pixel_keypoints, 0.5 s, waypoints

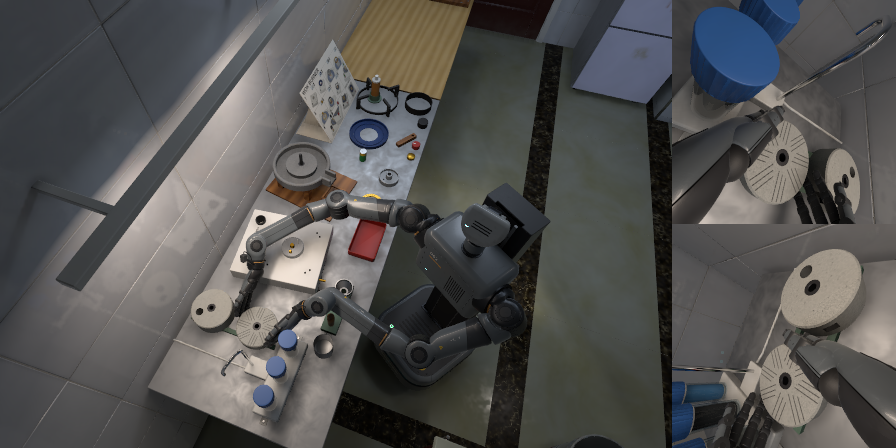R -271 293 1421, 49 83 -25, -71 55 44, 30, tips 59 103 74, 33 143 96, 6 155 98, -22 147 94. L -240 320 1405, -88 -22 43, 16 -97 -17, 29, tips 58 -103 74, 33 -143 97, 6 -155 98, -22 -147 94. Base. Camera 2293, 0 -53 -85

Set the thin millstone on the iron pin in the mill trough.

R408582502427618497421628493t500500500i500500500m500497503r500497504 L458654504431624498429639499i500500500m500505506r500503504 B500500500
